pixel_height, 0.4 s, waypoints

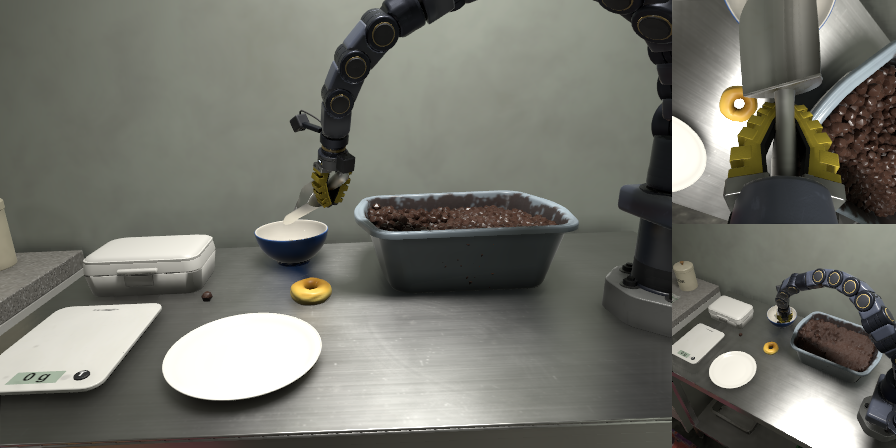R -17 168 755, -11 94 34, 83 -10 55, 0. Camera 330, -1 28 96, 100 4 0

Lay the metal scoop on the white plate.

R313237138493499524500
